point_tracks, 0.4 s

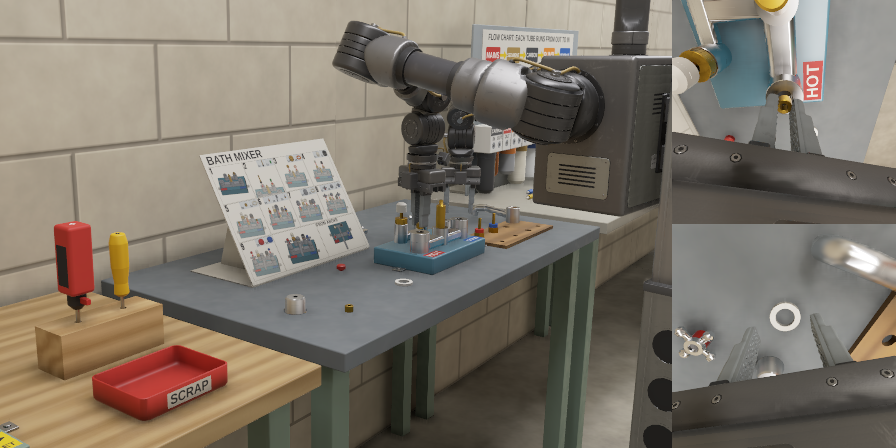R 350 -44 2196, 0 97 23, 100 2 -9, 56. L 189 -7 1730, -1 97 23, 56 19 -80, 14. Base. Camera 1304, 1 -98 -22
0: (459.2, 165.8, 2.169)
1: (444.2, 207.1, 2.200)
2: (471.0, 207.8, 2.193)
10: (420.8, 166.9, 1.703)
11: (424.1, 221.2, 1.716)
12: (414.1, 218.3, 1.744)
base: (0.000, 0.000, 0.000)

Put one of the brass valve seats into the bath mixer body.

0: (459.2, 165.8, 2.169)
1: (444.2, 207.1, 2.200)
2: (471.0, 207.7, 2.193)
10: (421.0, 170.2, 1.705)
11: (423.5, 224.1, 1.721)
12: (415.2, 221.7, 1.744)
